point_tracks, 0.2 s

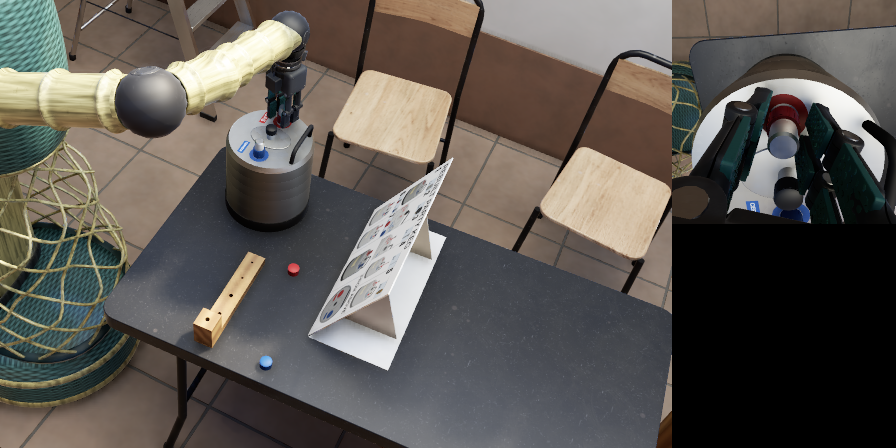R -124 -260 1889, -11 64 76, 72 58 -38, 32. Camera 1535, 10 -64 -76
0: (285.2, 71.5, 1.798)
1: (274.4, 105.8, 1.899)
2: (289.9, 117.5, 1.879)

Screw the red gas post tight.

0: (285.3, 71.7, 1.799)
1: (271.8, 108.7, 1.893)
2: (292.7, 115.0, 1.887)
